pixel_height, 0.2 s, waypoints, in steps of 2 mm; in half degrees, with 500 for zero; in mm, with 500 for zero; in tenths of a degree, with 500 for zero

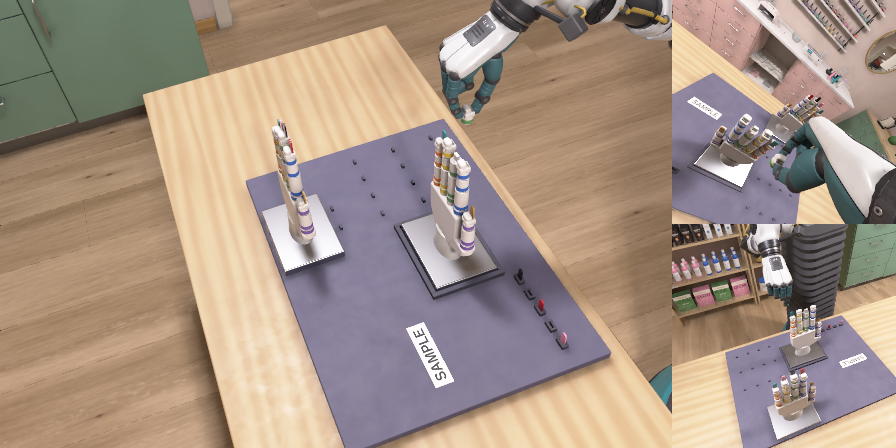R 131 661 770, -3 100 1, -95 -3 -30, 4, tips 15 33 124, 16 58 125, 6 45 63, -10 42 56, -22 41 51. Base. Camera 1783, -7 76 65, 100 9 0

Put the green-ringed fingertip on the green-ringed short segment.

R461115572500500500496t503519493i503481492m500500500r500501499l501499500 B500500500
